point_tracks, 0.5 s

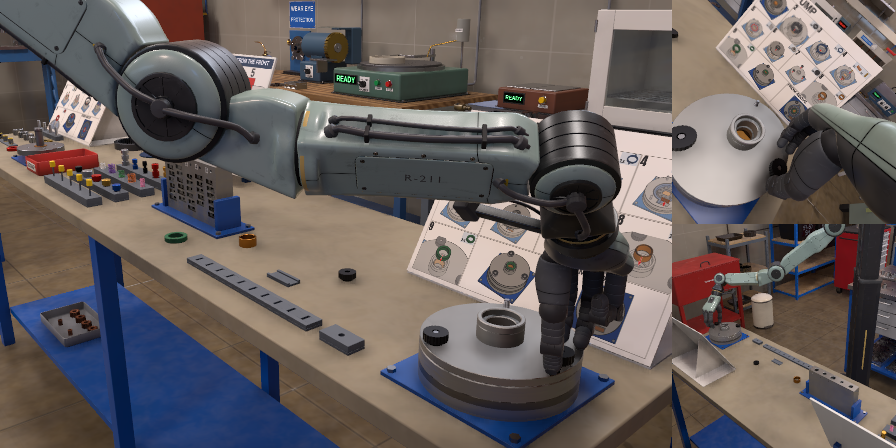R 254 132 729, 1 95 31, 57 -26 78, 49, tips 20 19 149, 31 87 150, 8 87 150, -14 49 80. Base. Camera 430, 0 -95 -31
0: (574.9, 240.0, 0.692)
1: (553.8, 354.5, 0.702)
2: (572.1, 329.5, 0.756)
3: (0.020, 0.019, 0.149)
4: (0.031, 0.087, 0.150)
5: (0.008, 0.087, 0.150)
6: (-0.014, 0.049, 0.080)
base: (0.000, 0.000, 0.000)

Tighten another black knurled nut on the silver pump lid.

0: (572.2, 243.7, 0.681)
1: (552.2, 357.8, 0.695)
2: (568.4, 335.7, 0.742)
4: (0.031, 0.078, 0.150)
5: (0.008, 0.077, 0.150)
